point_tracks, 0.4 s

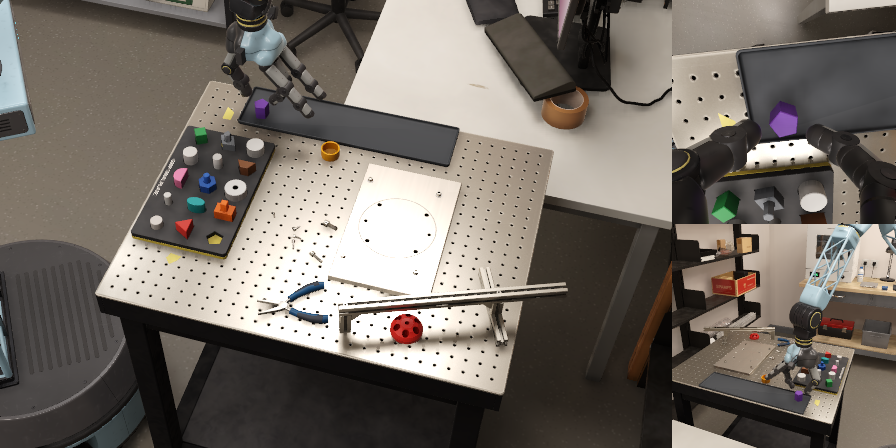R -156 -272 2107, 3 66 75, 91 30 -29, 40, tips 0 -33 176, 30 123 159, 0 30 178, -30 124 157. Base. Camera 2383, 1 -64 -76
0: (253.9, 44.5, 2.016)
1: (246.1, 86.9, 2.115)
2: (271.9, 94.4, 2.098)
3: (0.000, -0.033, 0.176)
4: (0.030, 0.123, 0.159)
5: (0.000, 0.030, 0.178)
6: (-0.030, 0.124, 0.157)
base: (0.000, 0.000, 0.000)

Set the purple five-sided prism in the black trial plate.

0: (254.8, 54.6, 2.035)
1: (248.9, 96.4, 2.133)
2: (270.8, 102.9, 2.118)
3: (0.000, -0.028, 0.176)
4: (0.030, 0.125, 0.157)
5: (0.000, 0.024, 0.178)
